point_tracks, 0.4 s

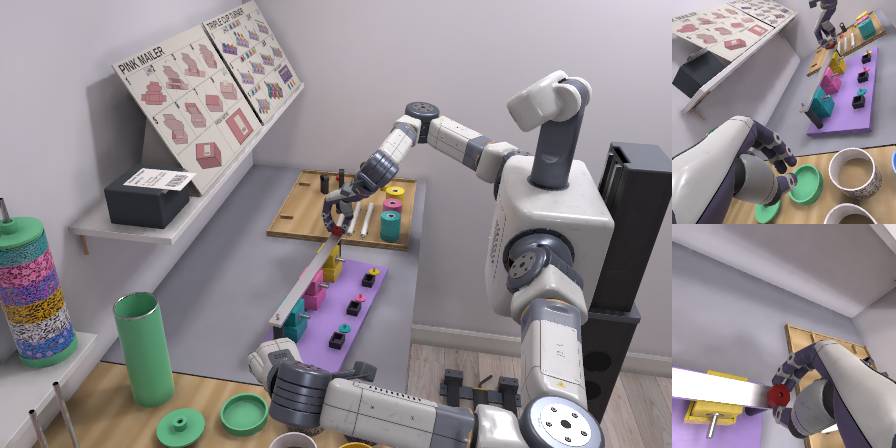R 3 10 1448, -5 88 48, -77 -34 54, 18, tips 9 30 123, 25 62 125, 6 64 126, -9 41 57, -21 41 52. L -88 265 917, -13 65 75, 31 74 -60, 5, tips 15 -37 124, 24 -57 125, 6 -56 126, -10 -40 66, -22 -39 60. Base. Camera 861, 1 -87 -50
0: (338.8, 185.3, 1.390)
1: (341.9, 229.4, 1.437)
2: (330.6, 224.4, 1.458)
3: (0.009, 0.030, 0.123)
4: (0.025, 0.062, 0.125)
5: (0.006, 0.064, 0.126)
6: (-0.009, 0.041, 0.057)
7: (-0.021, 0.041, 0.052)
10: (286.4, 347.0, 0.827)
11: (283.9, 388.8, 0.910)
12: (280.2, 375.2, 0.924)
13: (0.015, -0.037, 0.124)
14: (0.024, -0.057, 0.125)
15: (0.006, -0.056, 0.126)
16: (-0.010, -0.040, 0.066)
17: (-0.022, -0.039, 0.060)
base: (0.000, 0.000, 0.000)

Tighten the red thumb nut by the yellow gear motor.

0: (339.1, 185.6, 1.389)
1: (338.9, 228.7, 1.440)
2: (333.7, 225.0, 1.456)
3: (0.022, 0.067, 0.106)
4: (0.021, 0.044, 0.117)
5: (0.005, 0.044, 0.116)
6: (-0.010, 0.042, 0.056)
7: (-0.021, 0.042, 0.051)
10: (286.7, 346.8, 0.828)
11: (284.1, 388.5, 0.910)
12: (280.4, 375.0, 0.925)
15: (0.006, -0.056, 0.125)
16: (-0.010, -0.041, 0.066)
17: (-0.021, -0.039, 0.060)
